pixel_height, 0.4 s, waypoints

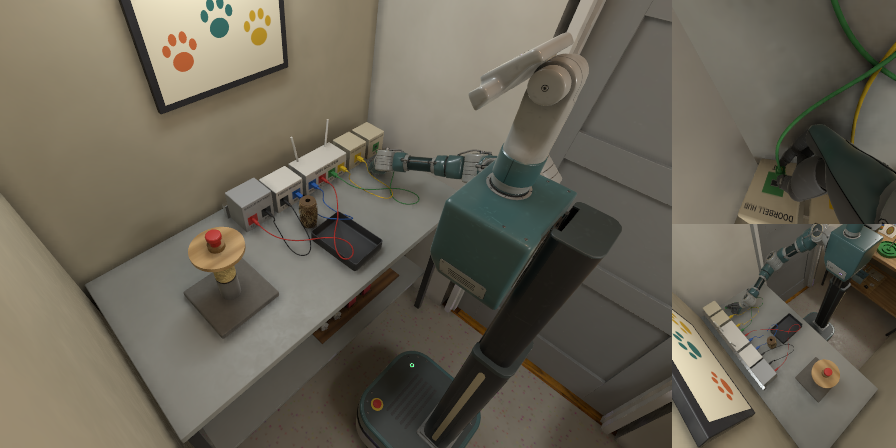R 206 919 1268, 1 3 100, -5 100 -3, 0, tips 8 37 124, 16 57 125, 6 45 63, -10 43 55, -22 42 50. Base. Camera 961, 2 73 69, 100 -2 0

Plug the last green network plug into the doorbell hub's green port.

R380154042500500500500t509522492i505478491m500500500r500500500l501499501 B500500500
